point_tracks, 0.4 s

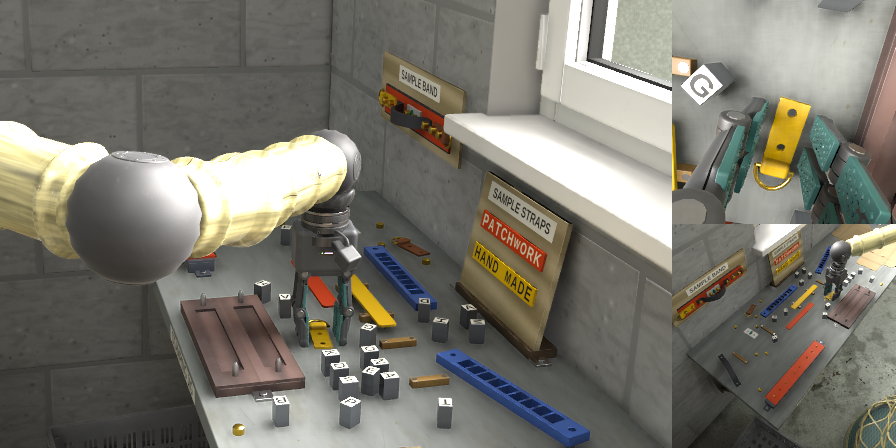R -20 140 1443, -4 95 32, -99 1 -16, 39. Camera 612, 4 -95 -32
0: (323.2, 243.0, 1.405)
1: (341.5, 325.5, 1.448)
2: (298.8, 326.8, 1.439)

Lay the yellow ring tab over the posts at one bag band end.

0: (324.4, 244.7, 1.405)
1: (335.1, 327.6, 1.447)
2: (305.6, 328.1, 1.440)
